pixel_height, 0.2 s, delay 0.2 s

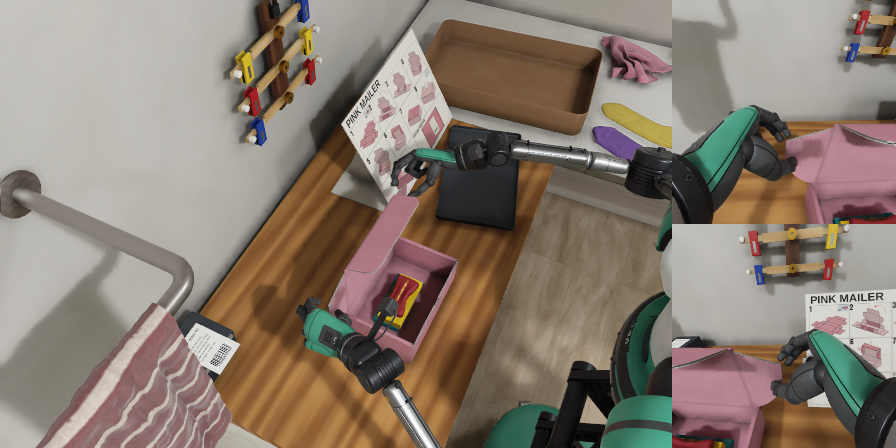R 119 1011 894, -60 69 -40, -72 -25 65, 32, tips 15 24 124, 24 71 125, 6 71 125, -10 40 66, -22 39 60. L -55 1010 577, -1 70 71, 94 25 -24, 32, tips 15 -23 124, 24 -70 125, 7 -70 125, -10 -40 66, -22 -39 59. Base. Camera 1195, -3 79 62, 100 4 0

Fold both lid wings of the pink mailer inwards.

R399198174500500500501t500500500i500500500m500500500r500500500l500499500 L333302174500497500500t500500500i501500500m500500500r500500500l501500499 B500500500
